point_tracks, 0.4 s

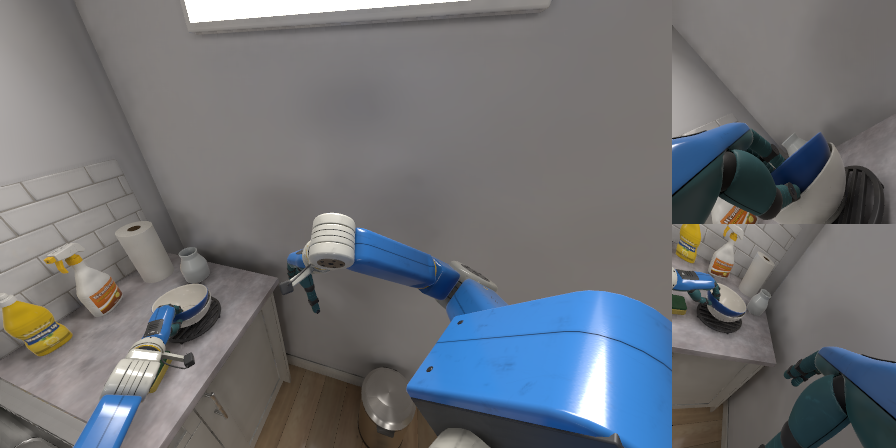R -75 153 519, 0 85 52, -55 -44 71, 96, tips 15 -12 123, 21 106 124, 4 106 125. L -461 279 656, -22 34 91, 27 92 -28, 0, tips 16 -39 123, 21 -54 124, 3 -54 124. Base. Head -33 31. Camera 686, 0 -85 -52
0: (298.3, 247.7, 0.456)
1: (314.8, 306.5, 0.478)
2: (292.4, 273.9, 0.560)
3: (0.015, -0.012, 0.123)
4: (0.021, 0.106, 0.124)
5: (0.004, 0.106, 0.125)
10: (156.7, 320.4, 0.546)
11: (177.9, 321.7, 0.653)
12: (177.4, 314.6, 0.659)
13: (0.016, -0.039, 0.123)
14: (0.021, -0.054, 0.124)
15: (0.003, -0.054, 0.124)
base: (0.000, 0.000, 0.000)
head: (-0.580, 0.549)

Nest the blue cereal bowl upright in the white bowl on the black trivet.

0: (298.4, 247.7, 0.456)
1: (315.0, 306.6, 0.477)
2: (292.5, 273.9, 0.560)
10: (156.9, 320.2, 0.544)
11: (178.1, 321.4, 0.651)
12: (177.6, 314.3, 0.657)
13: (0.021, -0.072, 0.105)
14: (0.019, -0.032, 0.113)
15: (0.005, -0.044, 0.119)
